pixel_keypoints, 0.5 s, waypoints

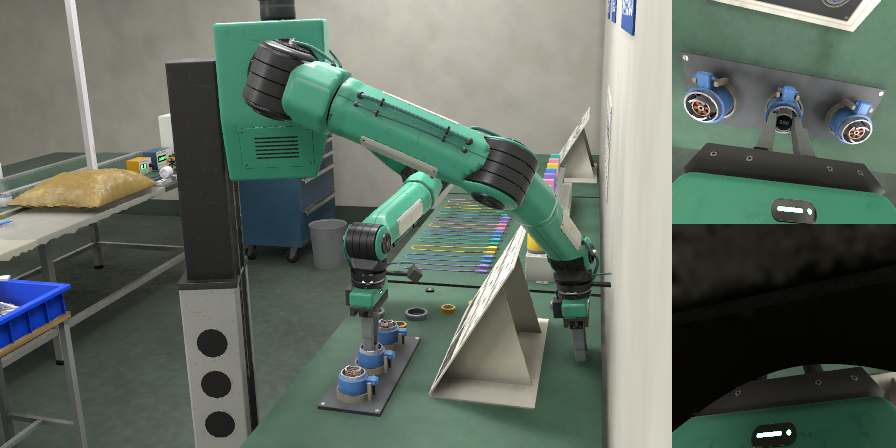R 503 259 1514, 17 96 21, -34 26 -90, 40. L 70 235 1480, 4 96 26, -33 26 -91, 23. Base. Camera 684, -5 -96 -26

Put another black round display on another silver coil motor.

R736605500743684489742690513 L532590501530682497538665504 B500500500
